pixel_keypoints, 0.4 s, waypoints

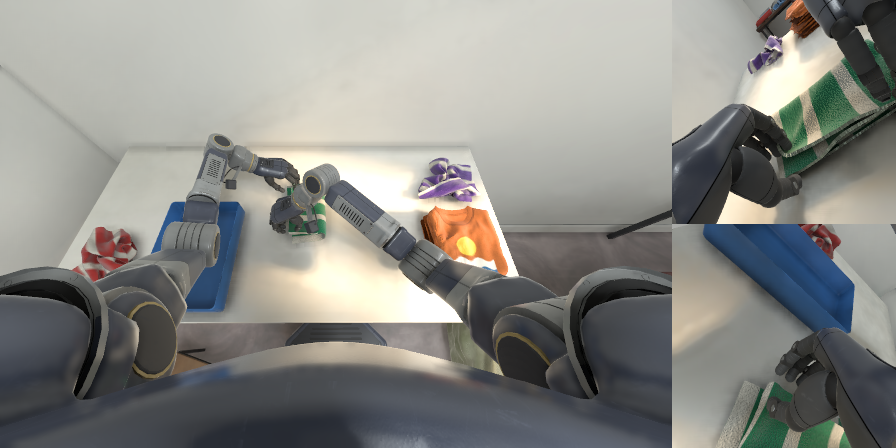R -143 15 694, 1 47 88, -100 5 -2, 27, tips 15 26 124, 21 68 126, 4 67 125, -13 68 122, -27 70 109. L -166 -124 778, 26 44 86, -96 18 20, 30, tips 15 -24 125, 21 -70 125, 4 -69 125, -13 -70 122, -28 -71 109. Base. Head 0 62. Camera 666, 0 -47 -88

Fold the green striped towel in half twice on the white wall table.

R433479517459505504446508517t500500500i499500500m500500500r500500500l500499500 L434411500446448499457444501t500500500i500499500m500501500r500500500l500500500 B500500500
